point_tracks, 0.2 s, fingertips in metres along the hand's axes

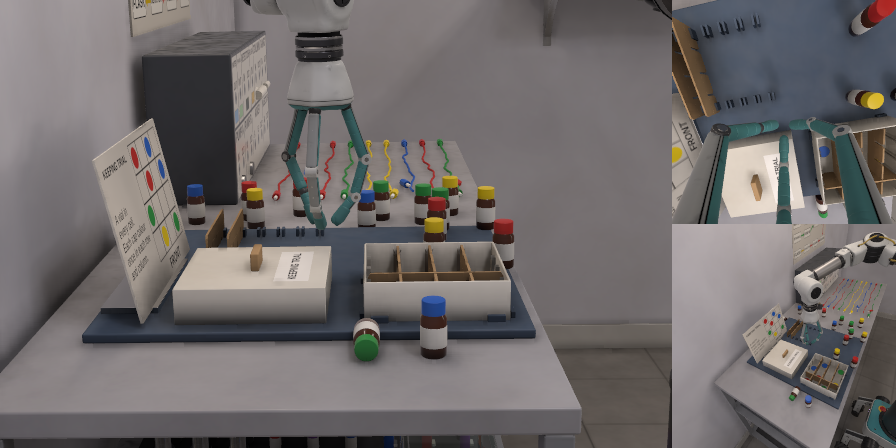R -15 -9 1310, 2 97 26, 74 16 -66, 19, tips 0 -16 199, 13 8 200, -14 8 199. Base. Camera 403, -2 -97 -25
0: (320.4, 124.3, 1.278)
1: (312.1, 213.9, 1.322)
2: (334.2, 218.5, 1.297)
3 thumb: (0.000, -0.016, 0.199)
4 index: (0.013, 0.008, 0.200)
5 middle: (-0.014, 0.008, 0.199)
base: (0.000, 0.000, 0.000)

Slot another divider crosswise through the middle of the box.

0: (293.6, 120.3, 1.317)
1: (284.2, 208.2, 1.357)
2: (309.3, 211.2, 1.338)
3 thumb: (0.000, -0.017, 0.199)
4 index: (0.014, 0.008, 0.200)
